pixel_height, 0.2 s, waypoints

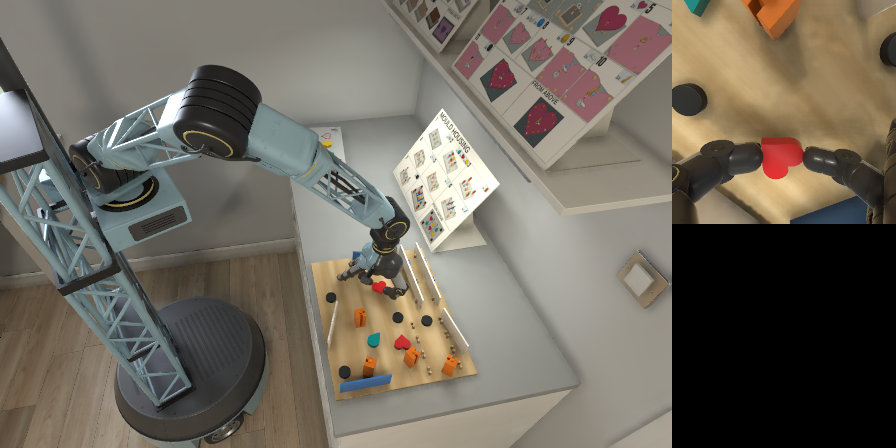R 129 935 663, 0 100 0, -82 0 58, 34, tips 0 -30 158, 30 107 171, 0 27 159, -30 107 171. Camera 966, 1 71 70, 100 -1 0

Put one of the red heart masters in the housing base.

R378278068499500499485t500501500i500506495m500497499r500506495
